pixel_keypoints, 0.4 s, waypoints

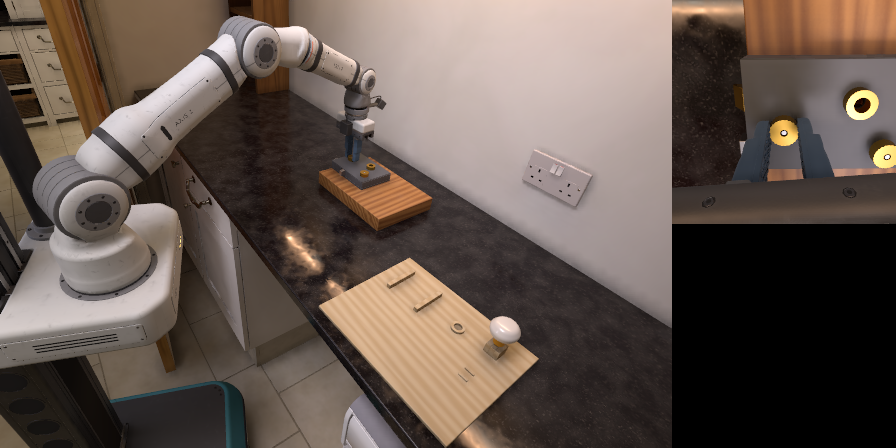R 49 -207 1180, -6 80 60, 64 49 -59, 22. Base. Camera 631, 7 -80 -60

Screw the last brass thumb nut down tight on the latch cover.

R519339500516393501514400499 B500500500
